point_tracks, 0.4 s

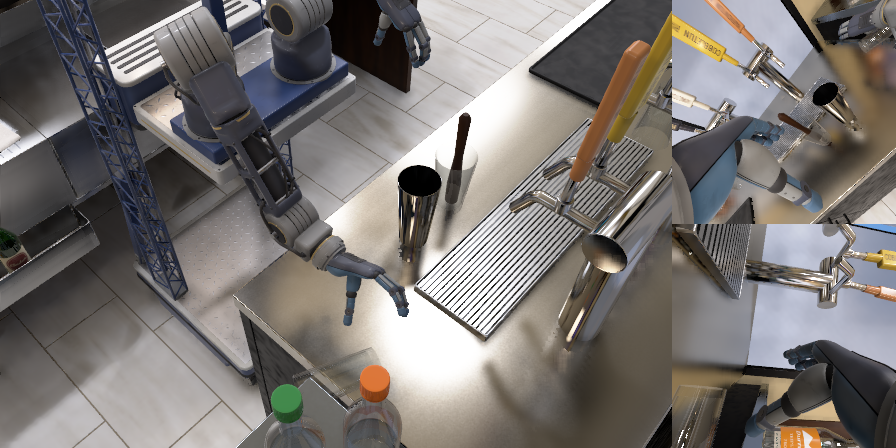R 67 152 1080, 22 97 -5, 92 -22 -33, 81, tips 12 -11 103, 18 89 104, 3 90 105, -11 90 102. L 118 -332 1237, 2 64 77, -72 -52 45, 81, tips 13 10 103, 18 -89 104, 3 -89 105, -11 -90 102. Camera 1059, -2 -64 -77
0: (358.8, 244.1, 1.086)
1: (347.0, 319.2, 1.097)
2: (403.2, 308.5, 1.063)
3: (0.012, -0.011, 0.103)
4: (0.018, 0.089, 0.104)
5: (0.003, 0.090, 0.105)
6: (-0.011, 0.090, 0.102)
10: (400.1, -6.7, 1.145)
11: (376.8, 39.9, 1.260)
12: (417.0, 60.9, 1.215)
13: (0.013, 0.010, 0.103)
14: (0.018, -0.089, 0.104)
15: (0.003, -0.089, 0.105)
16: (-0.011, -0.090, 0.102)

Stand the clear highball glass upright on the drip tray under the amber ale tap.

0: (360.5, 251.5, 1.054)
1: (343.3, 320.1, 1.099)
2: (397.4, 322.3, 1.050)
3: (0.013, -0.010, 0.103)
10: (400.2, -6.7, 1.145)
11: (376.9, 40.0, 1.260)
12: (417.1, 60.9, 1.215)
